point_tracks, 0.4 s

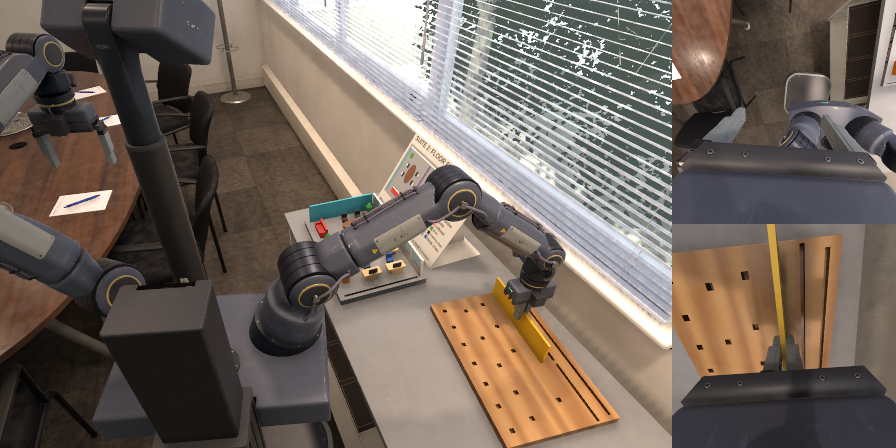R 490 238 1117, 1 78 62, 97 -15 17, 6. L -549 -139 913, 2 79 62, 100 -6 5, 110. Base. Camera 958, -2 -79 -62
0: (531.8, 281.2, 1.043)
1: (514.9, 313.7, 1.115)
2: (523.6, 311.8, 1.119)
10: (58.6, 105.9, 0.839)
11: (112.6, 157.3, 0.916)
12: (51.1, 160.5, 0.909)
base: (0.000, 0.000, 0.000)

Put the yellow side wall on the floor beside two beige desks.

0: (533.1, 277.1, 1.035)
1: (517.0, 309.9, 1.108)
2: (523.9, 308.4, 1.111)
10: (58.5, 105.9, 0.839)
11: (112.5, 157.3, 0.916)
12: (51.0, 160.5, 0.909)
